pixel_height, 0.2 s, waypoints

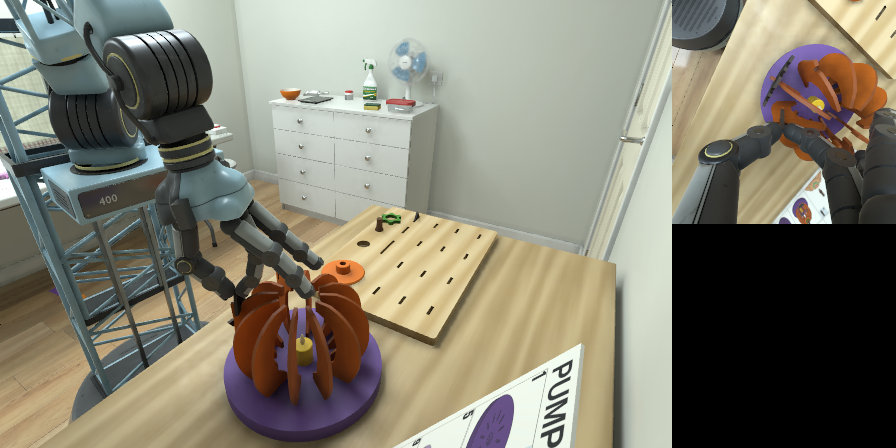R -146 315 437, 16 99 -1, 99 -16 -6, 1, tips 0 -15 176, 30 111 168, 0 9 178, -30 106 171. Camera 475, -1 46 89, 100 1 0

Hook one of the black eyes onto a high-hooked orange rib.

R233284157500500498499t500504498i500503498m500493497r500500500
